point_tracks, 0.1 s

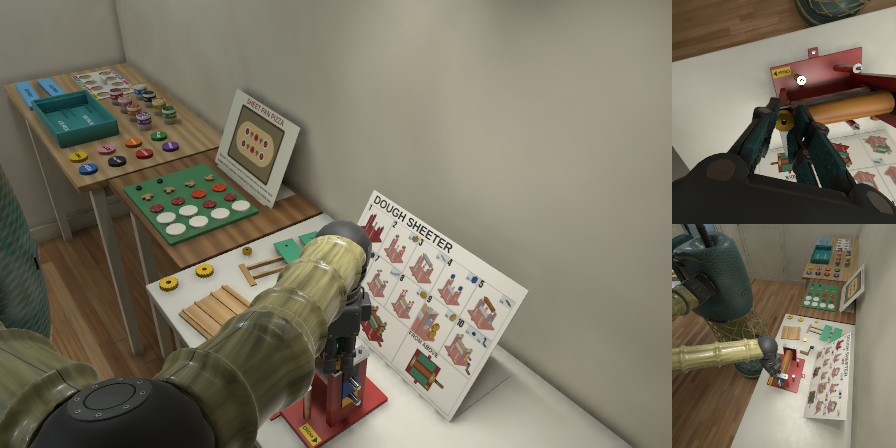R 1 225 921, -3 81 58, -16 -58 80, 21. Base. Camera 913, 3 -82 -58
0: (338.3, 304.0, 0.852)
1: (337.7, 364.6, 0.905)
2: (333.8, 346.2, 0.938)
base: (0.000, 0.000, 0.000)

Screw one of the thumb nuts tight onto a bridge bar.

0: (338.5, 304.4, 0.853)
1: (333.5, 362.1, 0.911)
2: (338.3, 349.2, 0.934)
